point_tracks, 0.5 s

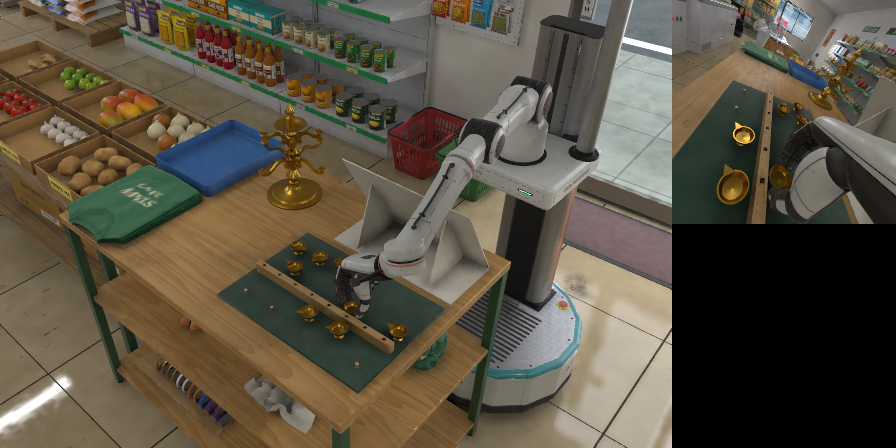R 42 208 1667, -11 81 58, -47 -56 68, 36, tips 22 37 176, 34 95 178, 8 95 178, -14 57 88, -30 57 79. Base. Camera 2041, -1 -79 -61
0: (357.6, 268.3, 1.597)
1: (357.0, 311.2, 1.648)
2: (346.2, 297.2, 1.686)
3: (0.022, 0.037, 0.176)
4: (0.034, 0.095, 0.178)
5: (0.008, 0.095, 0.178)
6: (-0.014, 0.057, 0.088)
7: (-0.030, 0.057, 0.079)
base: (0.000, 0.000, 0.000)

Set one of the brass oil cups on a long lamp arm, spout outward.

0: (357.3, 263.5, 1.589)
1: (355.3, 304.9, 1.644)
2: (347.3, 294.6, 1.673)
3: (0.022, 0.045, 0.175)
4: (0.033, 0.091, 0.177)
5: (0.008, 0.091, 0.177)
6: (-0.014, 0.059, 0.081)
7: (-0.030, 0.059, 0.074)
